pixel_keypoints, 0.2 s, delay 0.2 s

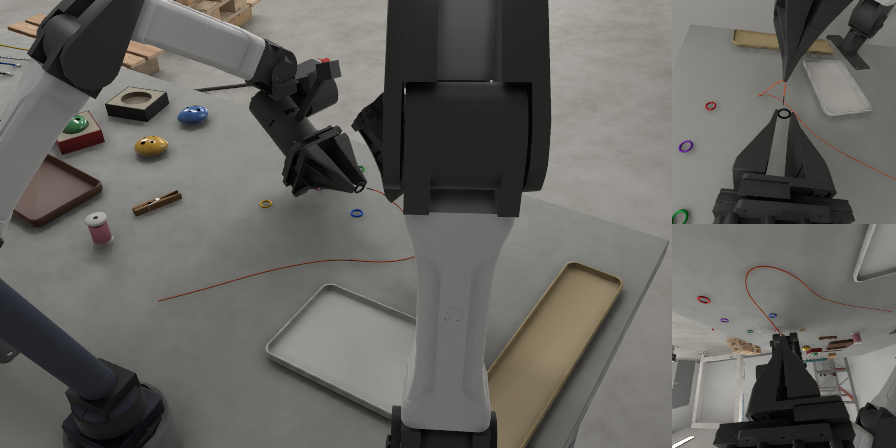R 69 -35 834, -40 35 85, -67 51 -53, 0. L 23 -55 880, 59 75 -30, -77 42 -48, 17. Camera 576, -5 -79 -61

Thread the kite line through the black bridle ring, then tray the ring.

R607390501559449501549461501 L464337500507442501527428499
